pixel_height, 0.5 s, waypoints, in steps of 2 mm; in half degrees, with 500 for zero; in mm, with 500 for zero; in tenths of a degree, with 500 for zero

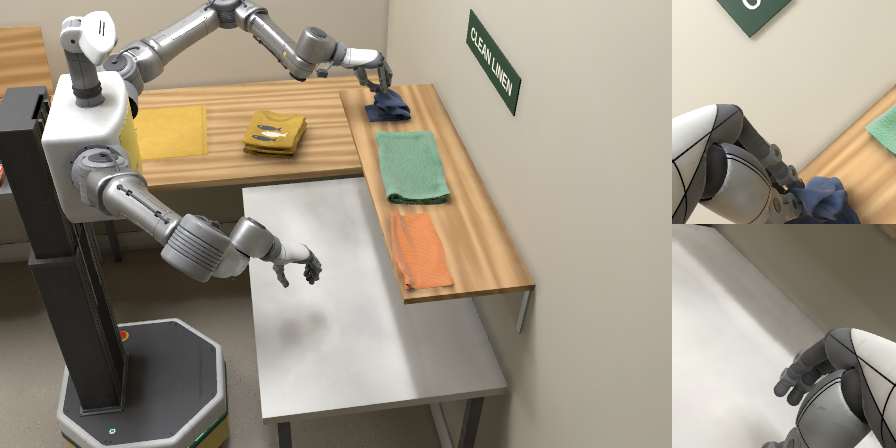R -100 1302 1328, 5 100 3, 91 -5 40, 44, tips 14 20 134, 24 81 136, 7 81 135, -11 81 132. L 130 1004 1773, 46 89 7, -89 46 3, 0, tips 17 -39 135, 26 -54 136, 6 -56 136, -11 -52 132. Base. Camera 2194, 0 64 76, 100 0 0

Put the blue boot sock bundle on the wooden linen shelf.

R295277446500500500501t500499500i500500500r500500500 L368102574511519497500t503477492i496513495m500508496r500501499 B500500500
